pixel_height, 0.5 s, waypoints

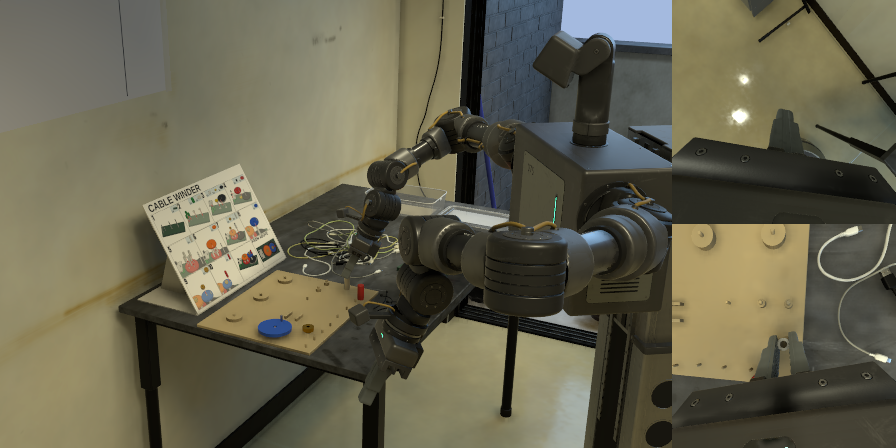R 32 867 2017, -42 91 9, 21 0 98, 14. L 52 723 1178, -42 91 -5, -12 0 99, 0. Base. Camera 925, 0 34 94, 100 0 0

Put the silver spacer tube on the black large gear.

R360248107500486500486 L366394202 B500500500
